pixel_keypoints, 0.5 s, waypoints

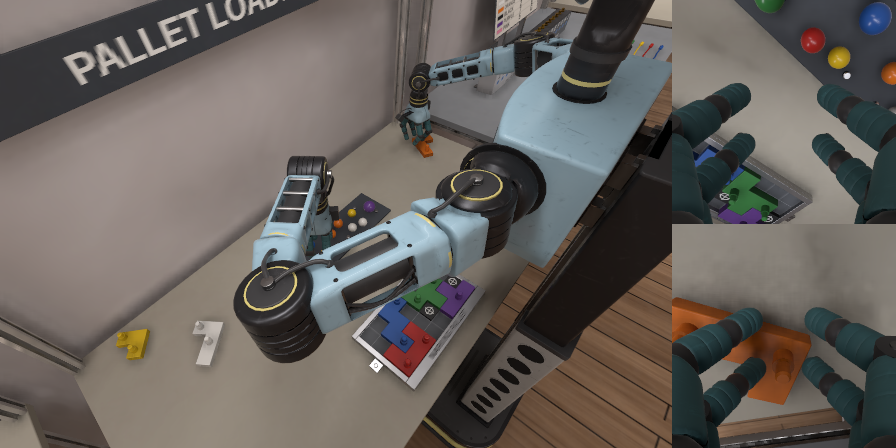R 283 -313 1229, 9 64 76, -57 -59 57, 25, tips 19 -20 131, 19 20 131, -19 20 131, -19 -20 131. L -35 48 805, 8 64 76, 2 -76 65, 40, tips 19 28 131, 19 -28 131, -19 -28 131, -19 28 131. Base. Camera 1651, -8 -64 -76

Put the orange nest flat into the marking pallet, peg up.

R580325502580373505574367499t500505500i500495500m500495500r500505500 L478478500485516497484543503t500500500i500500500m500499501r500501501 B500500500
